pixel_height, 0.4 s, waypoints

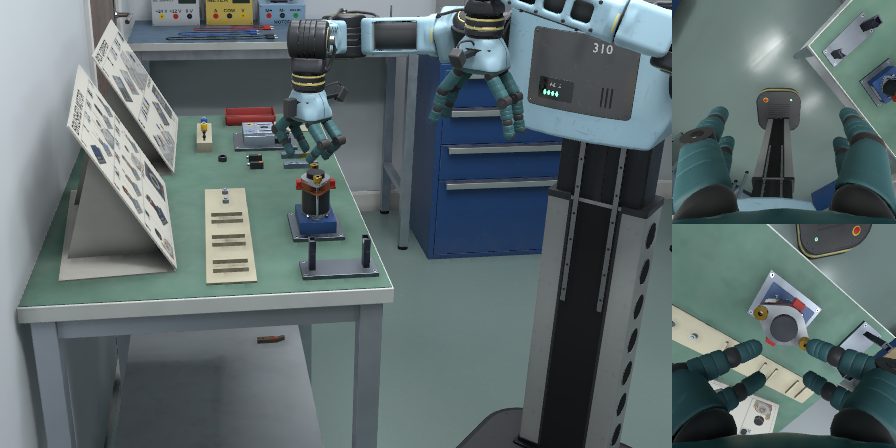R -43 517 1486, -1 100 0, 69 0 -72, 38, tips 18 -27 111, 19 27 112, -19 27 111, -19 -26 111. L 228 384 1310, 0 100 0, -80 0 60, 112, tips 19 66 131, 19 -66 131, -19 -66 131, -19 66 131. Base. Camera 657, 1 40 92, 100 -2 0

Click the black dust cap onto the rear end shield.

R307177106500500500501t500499500i500500500m500500500r500500500 L476119273 B500500500
